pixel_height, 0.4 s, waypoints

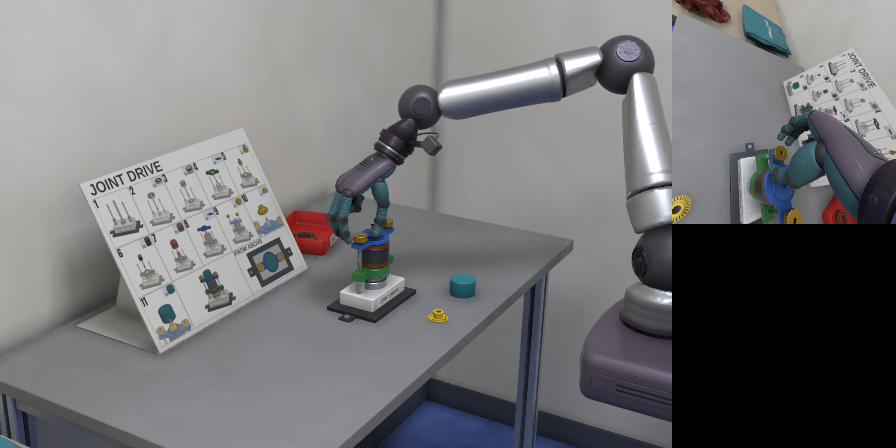R 43 600 1573, 0 100 0, -93 0 -37, 39, tips 15 20 124, 24 74 126, 6 73 126, -10 40 66, -21 39 59. Base. Camera 749, 0 35 94, 100 0 0

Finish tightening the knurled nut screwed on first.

R360232148500500500477t500512500i499487500m500487500r500500500l500500500 B500500500
